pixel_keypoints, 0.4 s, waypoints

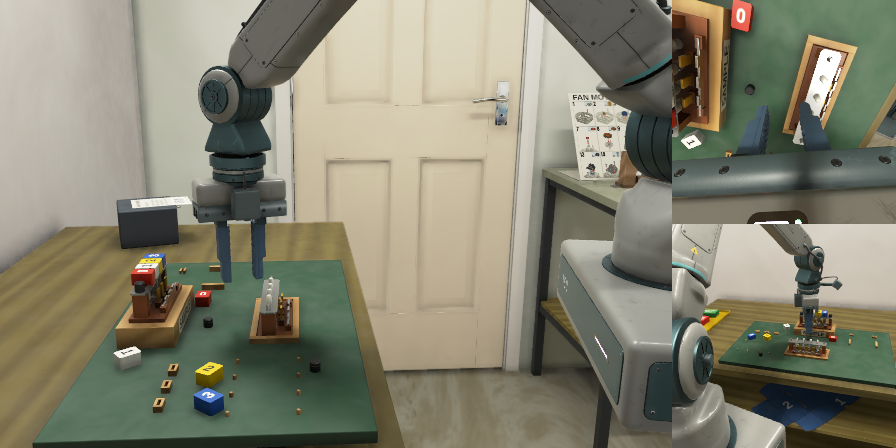R -122 60 839, 0 97 25, 93 -9 35, 30. Base. Camera 354, 0 -97 -25

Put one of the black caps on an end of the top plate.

R369459496361600487387587506 B500500500
